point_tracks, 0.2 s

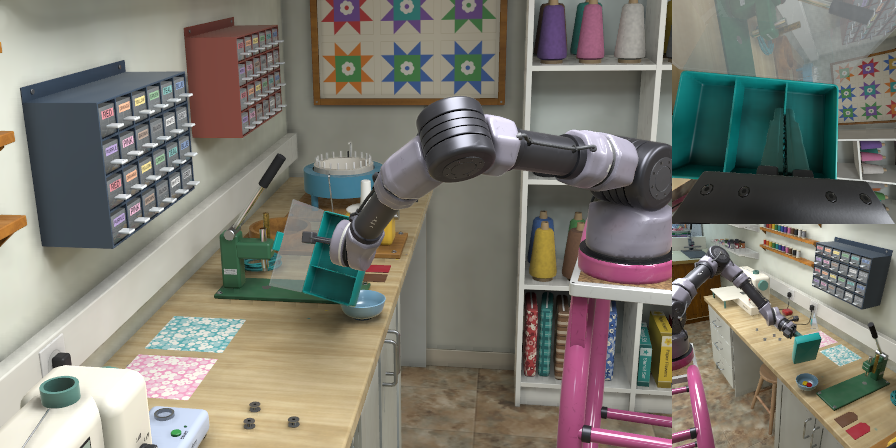R 3 43 1897, -13 1 99, 27 -96 4, 1. Camera 801, -3 -96 -29
0: (343.9, 243.3, 1.778)
1: (334.9, 247.1, 1.896)
2: (337.4, 237.8, 1.897)

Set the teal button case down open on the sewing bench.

0: (344.8, 241.1, 1.768)
1: (332.1, 251.4, 1.883)
2: (335.0, 243.0, 1.886)
